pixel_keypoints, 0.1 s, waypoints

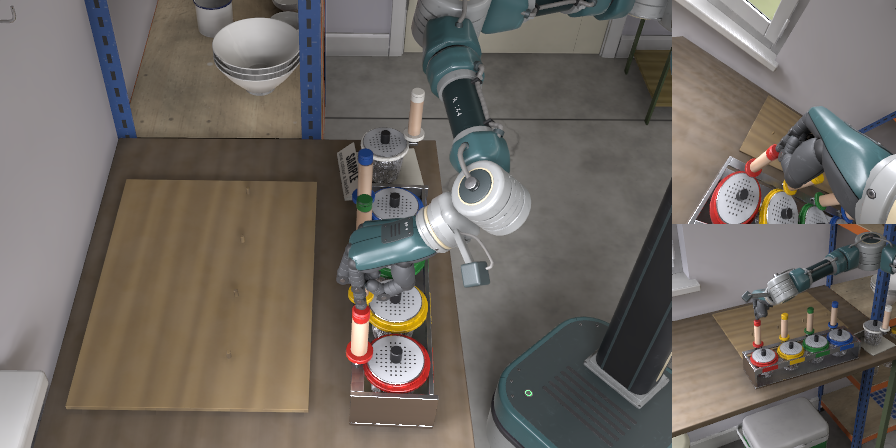R 35 98 1046, -21 70 68, -98 -18 -12, 0, tips 21 44 80, 17 48 125, 6 44 75, -10 40 66, -23 38 60. Base. Camera 1047, 1 -68 -73

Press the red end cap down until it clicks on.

R548524506532621505518617505t500500500i500499500m500500500r500500500l500500501 B500500500
